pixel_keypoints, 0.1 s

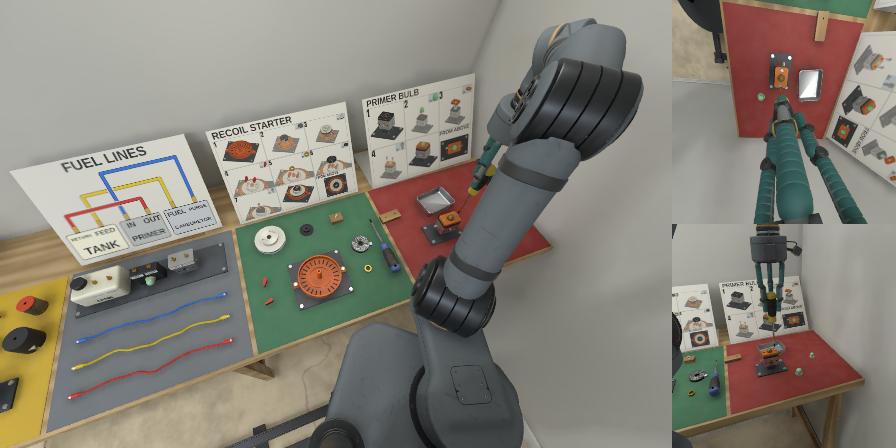R 365 -115 689, -1 55 84, -93 -32 20, 33. Camera 772, 0 -54 -84

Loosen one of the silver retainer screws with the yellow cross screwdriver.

R668373500651433502636427497
